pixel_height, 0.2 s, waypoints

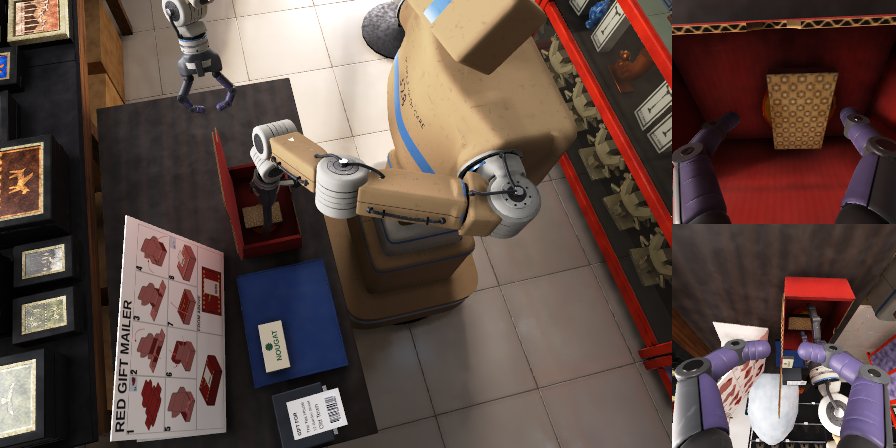R -249 964 691, 11 88 -46, 97 0 23, 24, tips 0 -20 130, 0 20 130. L -143 1153 534, -16 99 -4, 24 0 -97, 103, tips 0 66 146, 0 -54 146. Base. Camera 1191, 4 92 39, 100 -4 0

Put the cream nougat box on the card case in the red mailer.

R211111226500500500499t500499501i500500500 L261208038500500500493t500490500i500498501 B500500500
